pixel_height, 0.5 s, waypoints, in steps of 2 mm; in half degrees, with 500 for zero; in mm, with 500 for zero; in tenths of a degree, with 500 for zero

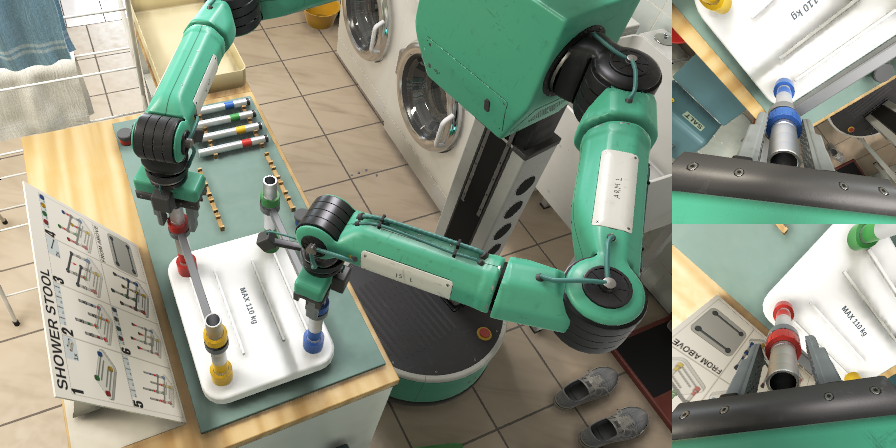R -220 865 676, 0 100 0, 98 0 -20, 48. L 43 867 518, 0 100 0, 39 0 92, 36. Base. Camera 1906, 7 78 62, 100 -8 0

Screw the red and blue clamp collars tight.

R177220520500372500500 L317300519500628500494 B500500500
